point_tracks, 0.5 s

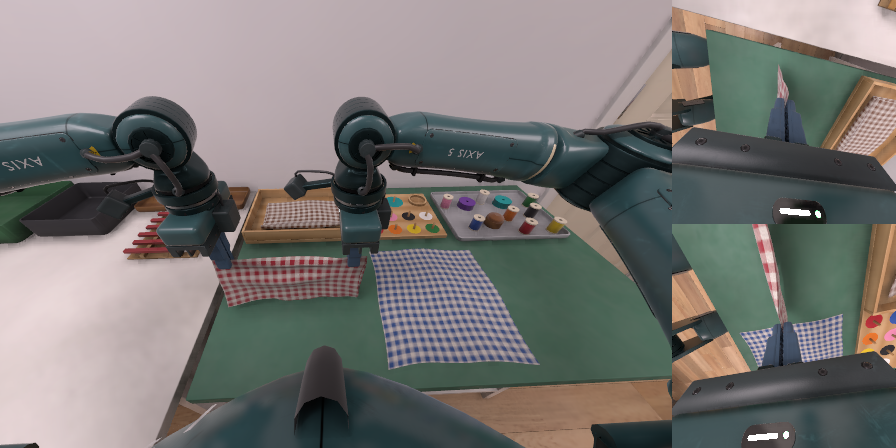R 30 57 382, 1 74 67, -5 -67 74, 2. L -187 60 376, 0 74 67, -4 -67 74, 2. Base. Camera 436, 0 -75 -66
0: (356.4, 199.3, 0.302)
1: (353.1, 261.6, 0.374)
2: (351.8, 251.5, 0.390)
10: (193.9, 200.8, 0.296)
11: (225.8, 253.7, 0.384)
12: (221.5, 264.0, 0.368)
base: (0.000, 0.000, 0.000)

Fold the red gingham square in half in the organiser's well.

0: (355.8, 168.2, 0.306)
1: (352.5, 231.6, 0.386)
2: (351.4, 223.2, 0.400)
10: (195.7, 169.1, 0.300)
11: (228.5, 224.9, 0.393)
12: (225.1, 233.6, 0.380)
